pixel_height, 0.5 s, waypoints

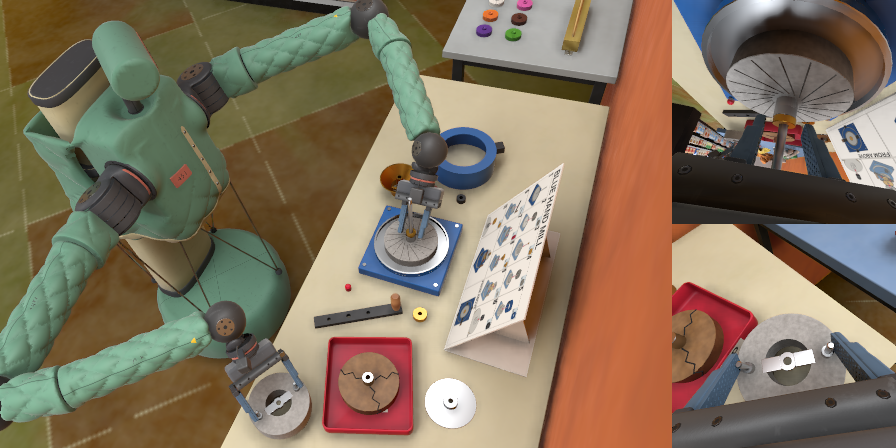R -279 1200 427, 41 72 -56, -80 0 -60, 108. L 48 1189 843, -28 70 -65, 92 0 -39, 44. Base. Camera 1288, -10 80 59, 99 12 0

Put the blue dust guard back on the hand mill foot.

R291351181499490499490 L415208134501503499500 B500500500
